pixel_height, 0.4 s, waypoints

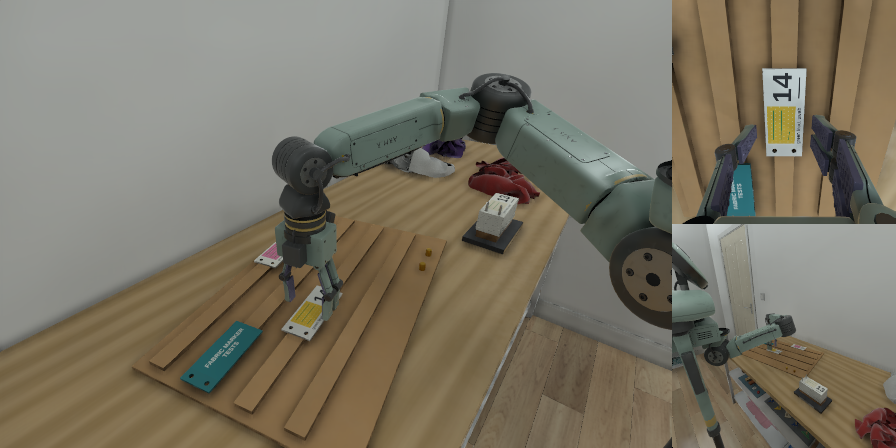R -48 423 487, 0 100 0, 90 0 -43, 68. Base. Camera 479, 0 49 87, 100 0 0

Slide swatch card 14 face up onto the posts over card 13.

R309306037500500500500 B500500500
